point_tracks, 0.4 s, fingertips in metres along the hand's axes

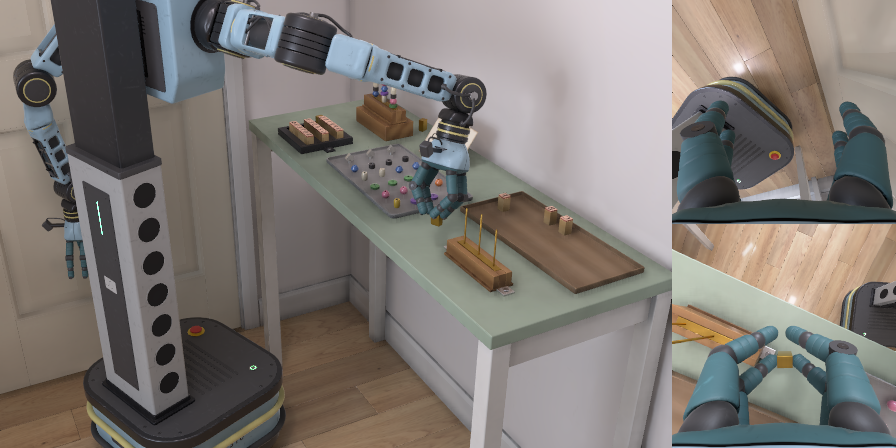R 182 -26 1580, -22 96 18, -77 -29 56, 7, tips 19 -14 129, 19 9 129, -19 16 131, -19 -15 131. L -686 101 2299, 1 88 47, -3 -47 88, 112, tips 19 66 131, 19 -66 131, -19 -66 131, -19 66 131. Base. Camera 1626, -1 -88 -47
0: (448.2, 146.4, 1.558)
1: (438.3, 210.9, 1.572)
2: (426.3, 206.9, 1.587)
3 thumb: (0.019, -0.014, 0.129)
4 index: (0.019, 0.009, 0.129)
5 middle: (-0.019, 0.016, 0.131)
6 ring: (-0.019, -0.015, 0.131)
10: (75.9, 221.2, 2.243)
11: (88.2, 248.2, 2.357)
12: (77.0, 272.8, 2.241)
13 thumb: (0.019, 0.066, 0.131)
14 index: (0.019, -0.066, 0.131)
15 middle: (-0.019, -0.066, 0.131)
16 ring: (-0.019, 0.066, 0.131)
base: (0.000, 0.000, 0.000)

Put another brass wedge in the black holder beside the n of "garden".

0: (443.3, 106.7, 1.546)
1: (430.1, 171.3, 1.564)
2: (421.6, 168.3, 1.576)
3 thumb: (0.019, -0.004, 0.126)
4 index: (0.019, -0.003, 0.123)
5 middle: (-0.019, -0.003, 0.123)
6 ring: (-0.019, 0.003, 0.123)
10: (75.9, 221.2, 2.243)
11: (88.2, 248.2, 2.357)
12: (76.9, 272.8, 2.241)
